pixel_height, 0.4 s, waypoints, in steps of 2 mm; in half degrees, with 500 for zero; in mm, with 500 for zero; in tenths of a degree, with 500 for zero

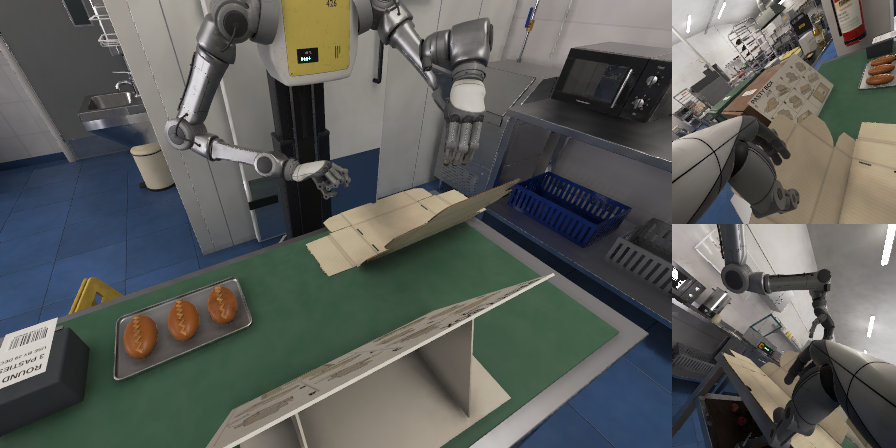R 7 499 794, 67 71 -19, 68 -70 -21, 22, tips 15 24 122, 17 77 124, 7 47 80, -11 43 72. L 243 301 624, -4 100 -6, 15 6 99, 43, tips 14 -21 134, 25 -81 135, 6 -81 135, -11 -81 131. Base. Camera 1420, -1 62 78, 100 2 0

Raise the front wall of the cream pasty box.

R342192456500500500501t500500500i500501500m500500499r500500500 L436164538500534494499t500500500i500500500m500501500r500500500 B500500500
